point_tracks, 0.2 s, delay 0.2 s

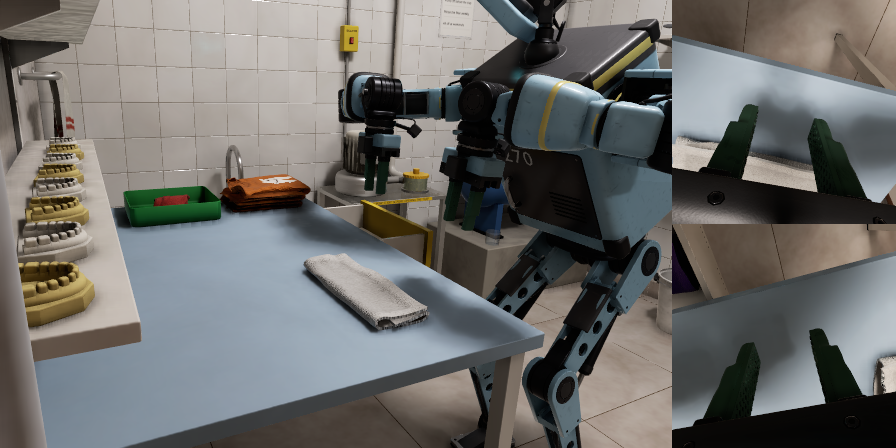R 89 -85 1159, -7 98 20, 44 21 -87, 42. L 224 -9 923, -15 94 30, 43 33 -84, 42. Base. Camera 1129, 3 -96 -28
0: (378.4, 132.9, 1.135)
1: (367.2, 184.1, 1.186)
2: (380.8, 188.1, 1.132)
10: (473.0, 153.1, 0.887)
11: (469.2, 223.7, 0.897)
12: (447.4, 212.5, 0.949)
base: (0.000, 0.000, 0.000)

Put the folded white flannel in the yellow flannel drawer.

0: (378.1, 133.0, 1.136)
1: (366.9, 184.2, 1.187)
2: (380.5, 188.2, 1.133)
10: (472.6, 153.2, 0.887)
11: (468.8, 223.7, 0.897)
12: (447.1, 212.6, 0.949)
base: (0.004, 0.053, 0.000)
